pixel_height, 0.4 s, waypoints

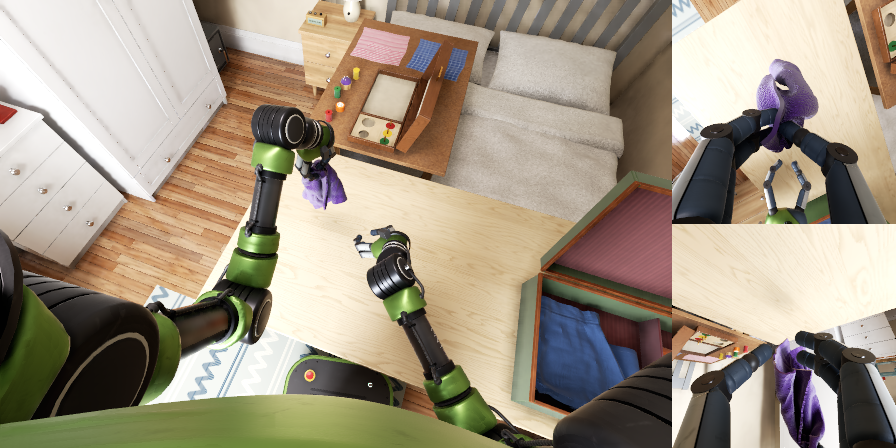R 87 785 374, -36 75 56, -82 4 -58, 24, tips 0 -21 145, 12 20 147, -12 20 146. L -45 643 496, 0 99 14, 81 -8 58, 0, tips 0 3 143, 12 -12 145, -12 -14 146. Base. Head 8 62. Camera 1029, 0 88 47, 100 0 0

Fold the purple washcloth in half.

R355227250514517508502t500499500i500501500m500501500 L320168375500488500500t500477484i500518492m500522490 B500500500
